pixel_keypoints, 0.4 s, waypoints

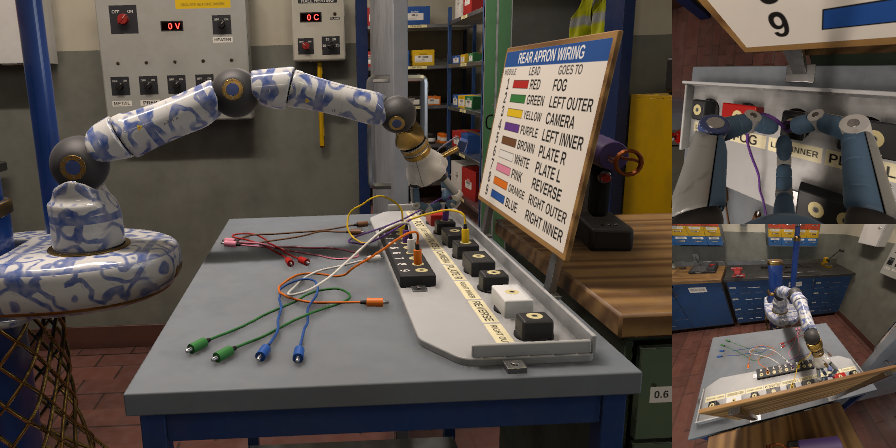R 243 -41 1396, 47 71 52, -29 69 -67, 16, tips 0 -15 132, 14 8 132, -13 8 132. Base. Camera 1203, -3 -97 -22

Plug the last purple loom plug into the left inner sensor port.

R586409500609460503606481498t500492500i503502501m497502501 B500500500
